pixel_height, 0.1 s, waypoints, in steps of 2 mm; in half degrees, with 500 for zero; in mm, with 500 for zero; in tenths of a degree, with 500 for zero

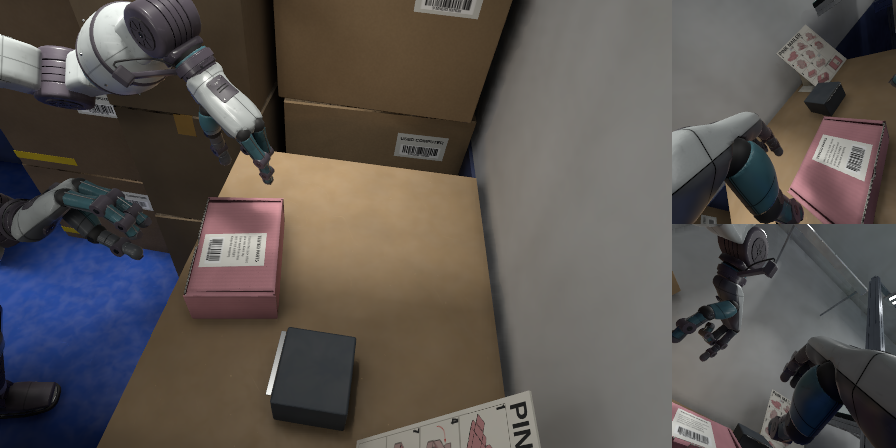R -281 493 411, 89 38 -26, 36 -93 -11, 60, tips 21 18 153, 30 98 155, 6 98 155. L -136 487 579, 11 99 4, -84 7 54, 53, tips 21 -7 153, 22 -108 155, 9 -55 93. Base. Camera 1415, 4 74 67, 100 -5 0

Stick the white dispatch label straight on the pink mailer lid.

done
